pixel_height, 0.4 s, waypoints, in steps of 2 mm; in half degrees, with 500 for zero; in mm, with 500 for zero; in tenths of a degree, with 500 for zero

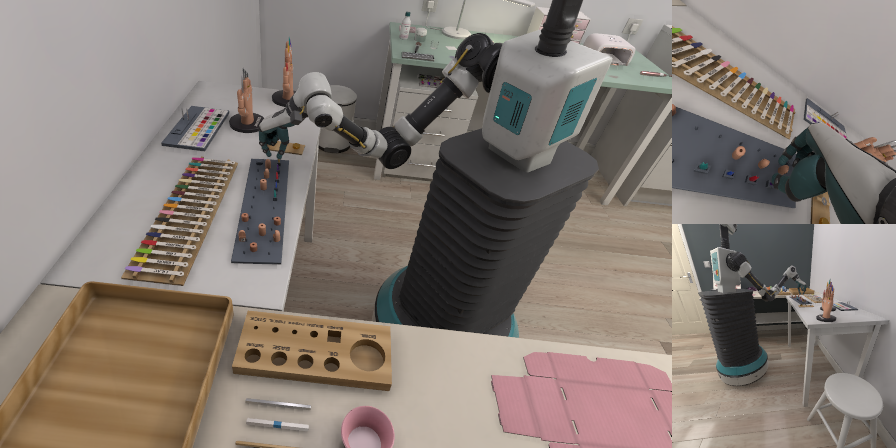R -120 647 1004, 0 100 0, -98 0 21, 5, tips 15 32 125, 16 61 125, 6 44 74, -10 40 66, -21 39 60. Base. Camera 1516, 6 66 75, 100 -8 0

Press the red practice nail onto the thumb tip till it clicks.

R276164421499499499501t500499500i500500500m500500499r500500500l501500500 B500500500
